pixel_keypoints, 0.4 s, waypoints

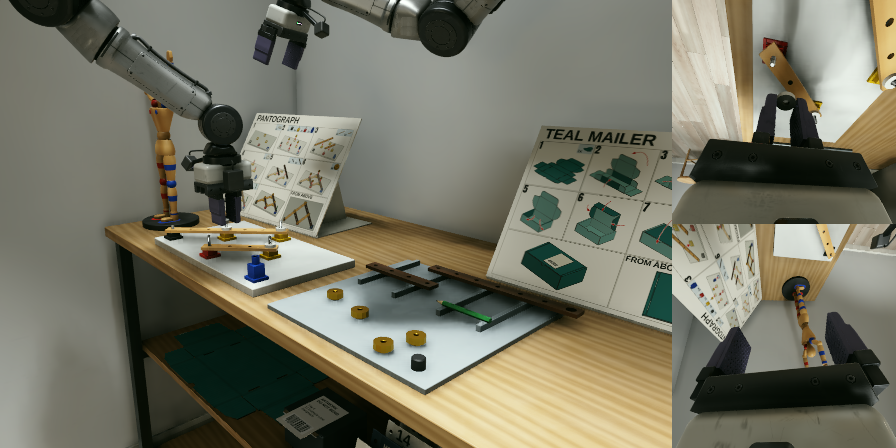R -129 -359 1139, -35 86 37, -50 16 -85, 94. L -209 -14 992, 1 97 25, 76 -17 63, 20. Camera 336, -1 -97 -25

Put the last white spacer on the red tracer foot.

R458170500455257500424249500 L371400508379492502370495515
